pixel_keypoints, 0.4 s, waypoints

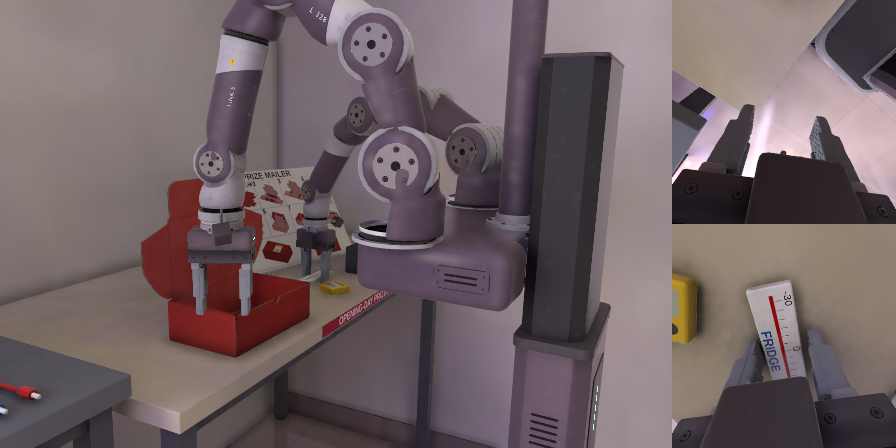R -54 134 1569, -1 98 18, -87 -10 49, 47. L -175 127 922, -1 98 18, 100 1 0, 58. Base. Camera 435, 2 -98 -18

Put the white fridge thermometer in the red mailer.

R479508500483574507476573493 L386507500 B500500500
